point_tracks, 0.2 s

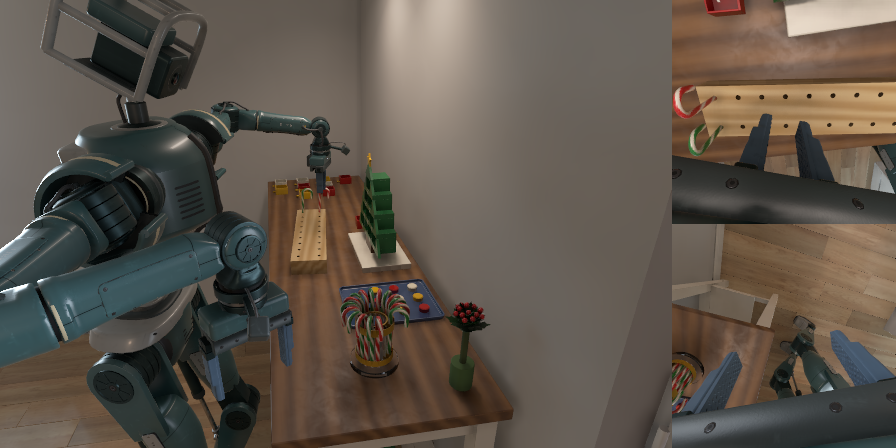R -117 211 619, 3 91 40, -80 26 -54, 96. L -51 -125 1503, 1 92 40, -22 39 -89, 27. Base. Camera 679, -3 -92 -40
0: (242.7, 299.8, 0.571)
1: (287.6, 353.7, 0.650)
2: (213.7, 390.1, 0.588)
10: (319.6, 152.8, 1.455)
11: (318.6, 189.1, 1.482)
12: (322.0, 184.8, 1.524)
base: (0.000, 0.000, 0.000)

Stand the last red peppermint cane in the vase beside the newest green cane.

0: (242.9, 300.1, 0.571)
1: (287.8, 354.0, 0.650)
2: (213.9, 390.5, 0.588)
10: (322.9, 148.4, 1.514)
11: (322.7, 183.4, 1.541)
12: (324.0, 179.3, 1.583)
